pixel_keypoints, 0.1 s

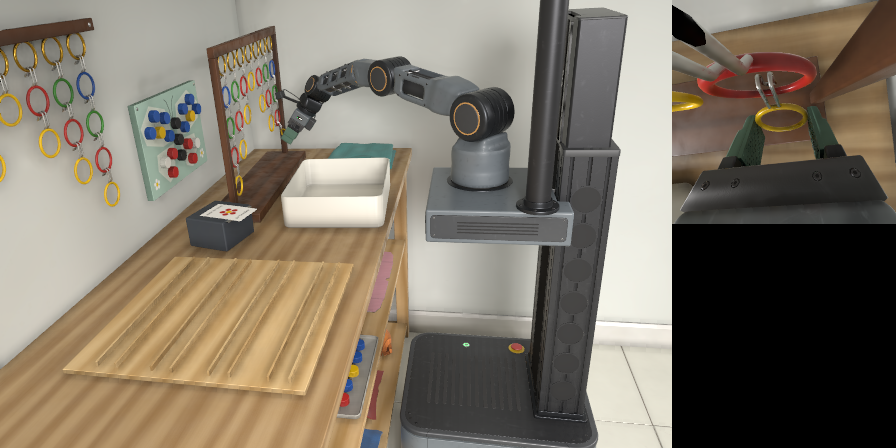R -154 -294 1888, -53 73 43, 16 -41 90, 54. Base. Camera 580, -7 -91 -40

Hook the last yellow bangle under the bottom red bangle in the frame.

R472326501451375498457365504 B500500500
